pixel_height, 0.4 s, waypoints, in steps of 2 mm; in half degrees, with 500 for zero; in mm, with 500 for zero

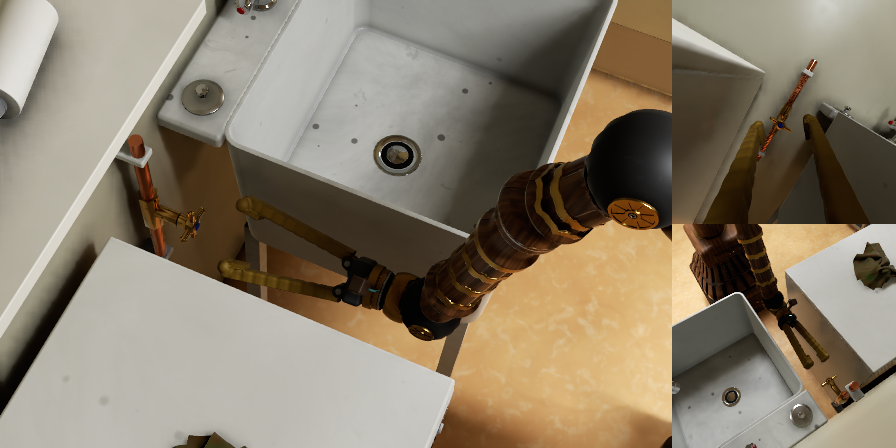R -102 1550 815, -91 7 40, 28 -60 75, 80. Camera 2328, 3 88 48, 100 -3 0

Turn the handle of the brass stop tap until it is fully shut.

R231237382506500506500
